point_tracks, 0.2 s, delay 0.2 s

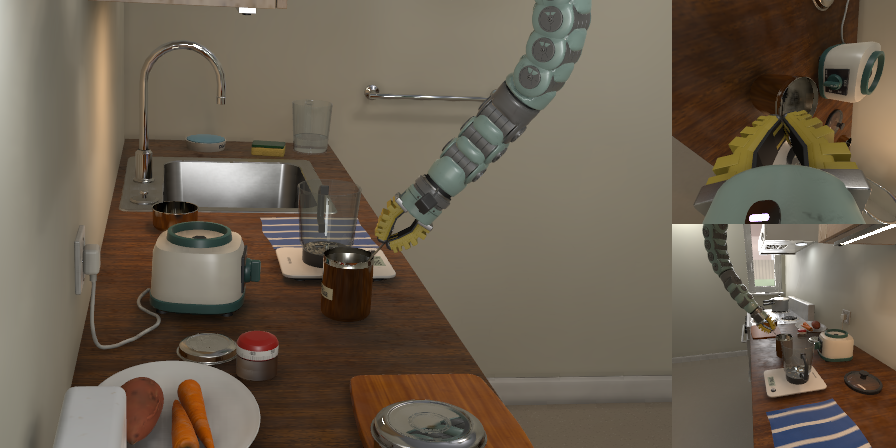R 89 24 1701, -67 70 24, -74 -65 -16, 0. Camera 1563, 6 -96 -29
0: (435.9, 187.0, 1.673)
1: (391.3, 241.1, 1.703)
2: (382.7, 233.5, 1.700)

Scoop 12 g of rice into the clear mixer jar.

0: (432.2, 186.6, 1.683)
1: (384.9, 237.6, 1.713)
2: (376.7, 229.6, 1.710)
